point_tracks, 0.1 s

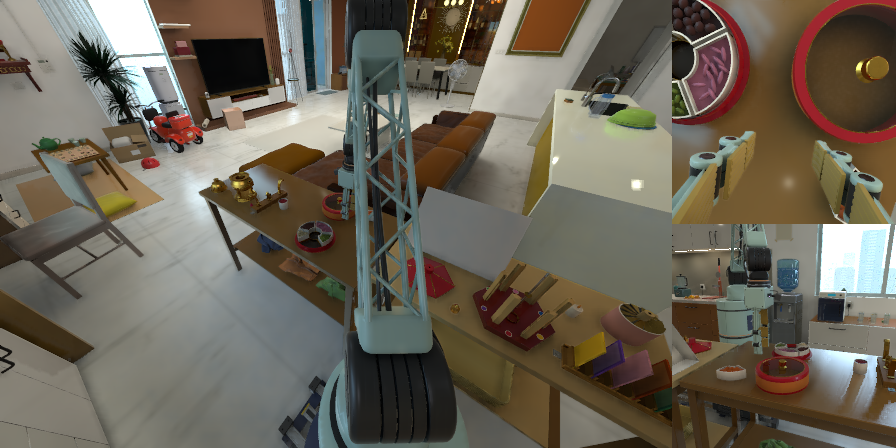R 69 -68 1162, -1 77 64, 51 -54 67, 74. Base. Camera 796, 0 -76 -64
0: (349.8, 189.2, 1.085)
1: (344.1, 214.4, 1.130)
2: (352.8, 205.1, 1.193)
base: (0.000, 0.000, 0.000)

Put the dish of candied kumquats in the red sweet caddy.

0: (360.3, 187.3, 1.106)
1: (355.4, 212.3, 1.150)
2: (361.6, 202.5, 1.216)
